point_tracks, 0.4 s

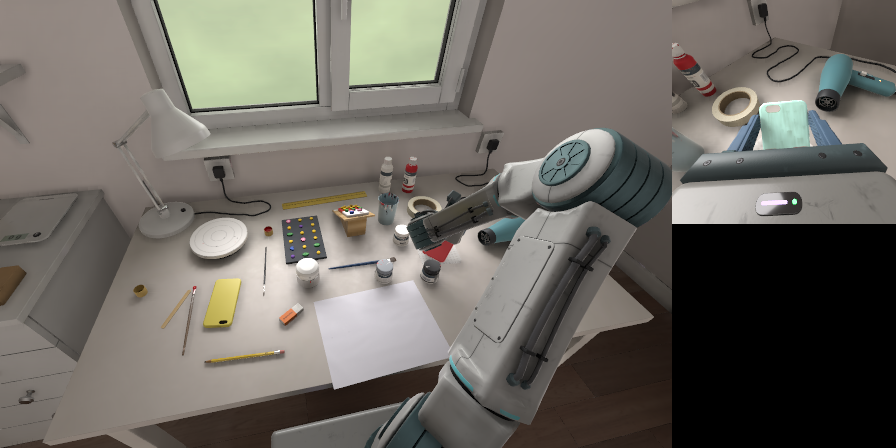R 327 -3 857, 56 -9 82, 77 43 -47, 69. Base. Head -11 42. Camera 1421, 0 -74 -67
0: (437.6, 226.5, 0.758)
1: (434.9, 215.6, 0.878)
2: (464.4, 228.9, 0.836)
base: (0.000, 0.000, 0.000)
head: (-0.197, 0.740)

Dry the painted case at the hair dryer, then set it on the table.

0: (437.2, 226.8, 0.758)
1: (436.9, 216.6, 0.876)
2: (464.7, 230.2, 0.833)
